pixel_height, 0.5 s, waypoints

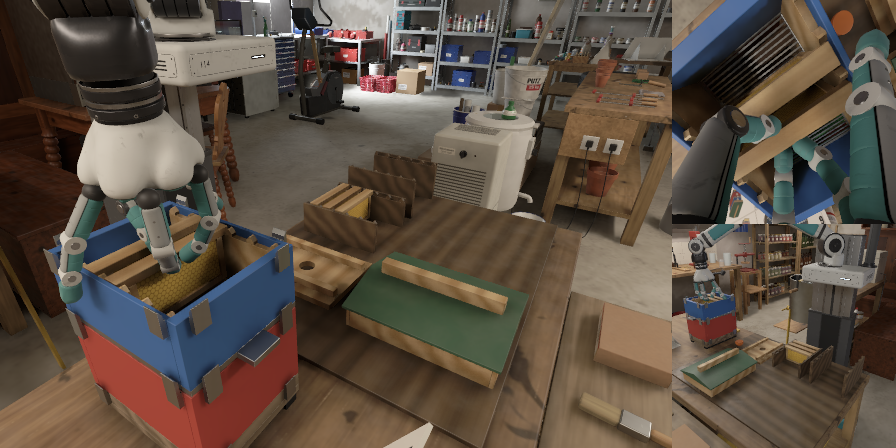R -173 227 365, 1 99 11, 85 5 -53, 18, tips 0 -18 145, 94 -31 144, 10 13 146, -10 13 146, -89 -29 145. Base. Camera 467, 0 47 88, 100 -1 0

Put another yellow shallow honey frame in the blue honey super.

R170250241500500500503t500499500i501500500m501502500r500501500l500500500 B500500500
